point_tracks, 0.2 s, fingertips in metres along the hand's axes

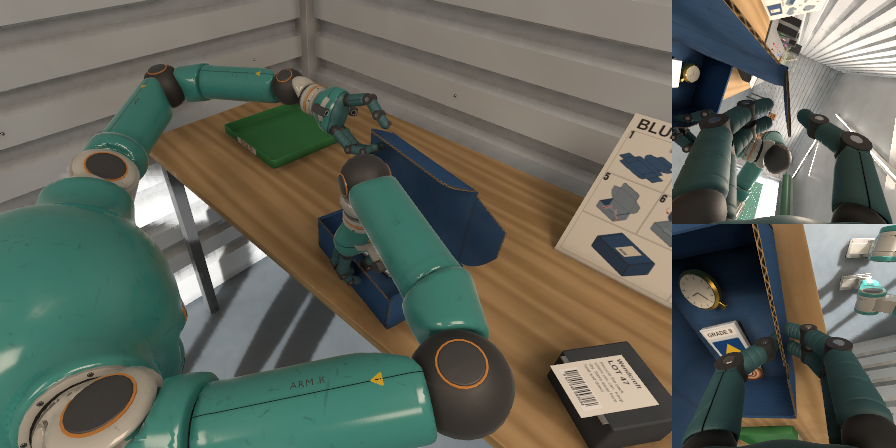R 40 88 763, 0 64 77, -90 33 -28, 0, tips 0 -7 145, 12 7 146, -12 8 147. L 77 -163 763, 74 51 -43, 29 -82 -49, 26, tips 0 23 145, 12 -21 146, -12 -21 146. Base. Camera 1424, 0 -76 -65
0: (359.9, 229.8, 0.671)
1: (361.4, 269.0, 0.766)
2: (351.7, 272.9, 0.761)
3 thumb: (0.000, -0.007, 0.145)
4 index: (0.012, 0.007, 0.146)
5 middle: (-0.012, 0.008, 0.147)
10: (329.0, 108.1, 0.814)
11: (381.6, 122.2, 0.752)
12: (373.1, 145.5, 0.774)
13 thumb: (0.000, 0.023, 0.145)
14 index: (0.012, -0.021, 0.146)
15 middle: (-0.012, -0.021, 0.146)
base: (0.000, 0.000, 0.000)

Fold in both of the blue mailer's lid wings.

0: (359.9, 229.7, 0.671)
1: (361.5, 269.0, 0.766)
2: (351.8, 272.9, 0.760)
3 thumb: (0.000, 0.012, 0.134)
4 index: (0.012, -0.007, 0.140)
5 middle: (-0.012, -0.011, 0.137)
10: (320.5, 100.2, 0.830)
11: (368.1, 114.4, 0.760)
12: (360.1, 140.2, 0.791)
13 thumb: (0.000, 0.026, 0.145)
14 index: (0.012, -0.025, 0.146)
15 middle: (-0.012, -0.025, 0.146)
